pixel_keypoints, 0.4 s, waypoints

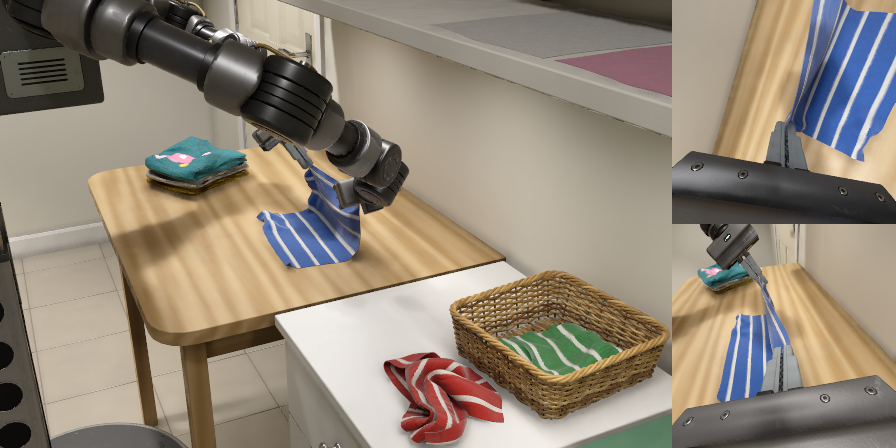R 39 -56 1504, -18 10 98, 94 -28 20, 2. L -67 -137 1716, 59 76 26, -75 64 -19, 2. Camera 691, -2 -91 -40

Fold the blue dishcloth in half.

R520455494503469495510465494 L432346498463413498469407496
